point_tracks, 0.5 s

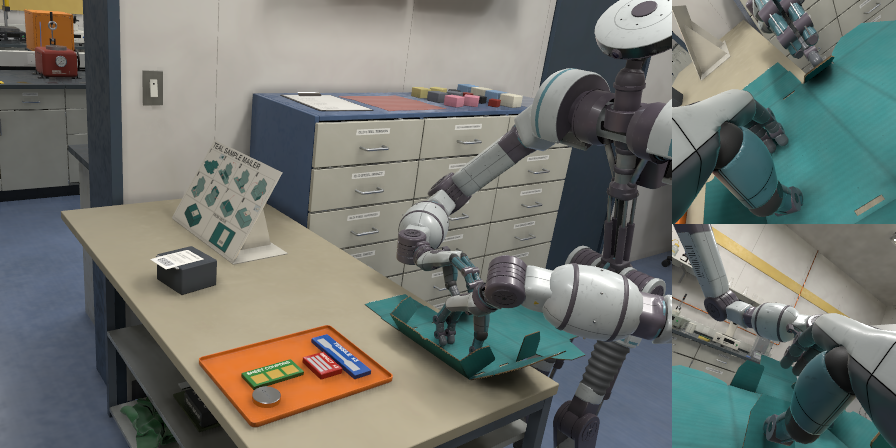R 337 184 1626, 36 83 -43, 22 -52 -82, 71, tips 21 11 153, 29 102 155, 6 103 154. L 288 284 1485, -10 94 34, 50 34 -80, 63, tips 22 -17 153, 30 -100 155, 6 -100 154. Base. Camera 759, 9 -94 -33
0: (447.1, 255.0, 1.678)
1: (460.6, 302.7, 1.664)
2: (474.7, 287.4, 1.589)
3: (0.021, 0.011, 0.153)
4: (0.029, 0.102, 0.155)
5: (0.006, 0.103, 0.154)
10: (467.6, 299.1, 1.444)
11: (470.9, 354.4, 1.452)
12: (447.7, 336.9, 1.518)
13: (0.022, -0.017, 0.153)
14: (0.030, -0.100, 0.155)
15: (0.006, -0.100, 0.154)
base: (0.000, 0.000, 0.000)

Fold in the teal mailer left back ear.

0: (434.4, 254.2, 1.710)
1: (463.4, 295.5, 1.716)
2: (457.8, 283.8, 1.599)
3: (0.021, -0.009, 0.154)
4: (0.029, 0.124, 0.155)
5: (0.006, 0.124, 0.154)
10: (467.4, 304.2, 1.449)
11: (468.3, 357.5, 1.463)
12: (449.5, 343.0, 1.517)
13: (0.024, -0.024, 0.154)
14: (0.030, -0.098, 0.155)
